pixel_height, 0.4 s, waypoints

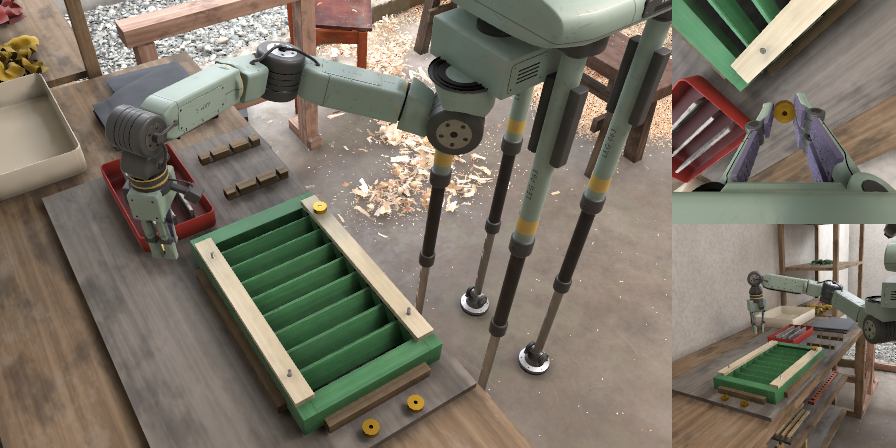R -306 842 802, 0 100 0, -14 0 -99, 25. Base. Camera 981, 0 71 71, 100 0 0

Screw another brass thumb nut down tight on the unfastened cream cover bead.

R193230156500413500475
